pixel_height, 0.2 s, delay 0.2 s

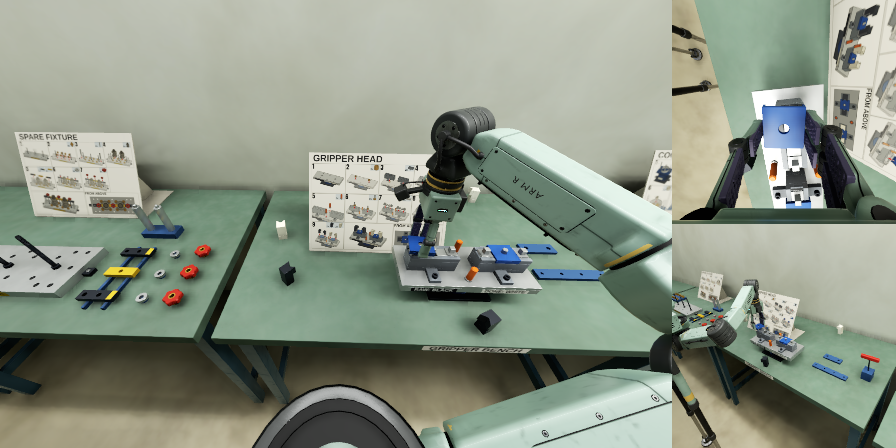R 199 369 364, -1 100 -1, 14 1 99, 50. Base. Head 1 41. Camera 537, 0 65 76, 100 0 0

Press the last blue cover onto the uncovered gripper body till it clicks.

R437240162500487499491 B500500500
